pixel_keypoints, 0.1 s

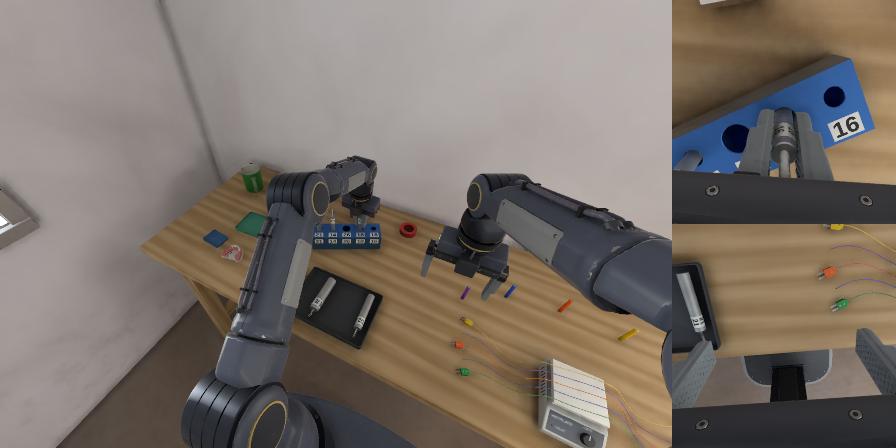R 242 117 575, 0 71 71, 89 32 -33, 110. L 82 -6 939, 6 63 77, 87 35 -35, 15. Camera 1548, 0 -71 -71

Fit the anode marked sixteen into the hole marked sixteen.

R637526500585566500650603500 L524456496526495500521493494
